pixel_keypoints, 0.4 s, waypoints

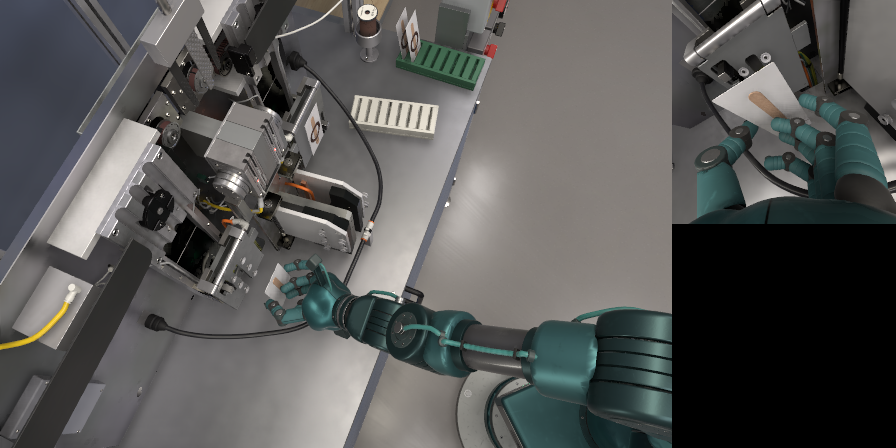R -89 127 934, -70 -13 70, 64 -56 54, 21, tips 0 -42 144, 35 25 147, 12 -7 135, -12 1 142, -35 -17 119. Camera 1035, -10 -34 -94

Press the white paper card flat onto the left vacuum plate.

R488623523438608520450590517t500501500i500499500m500500500r500500500l500500501
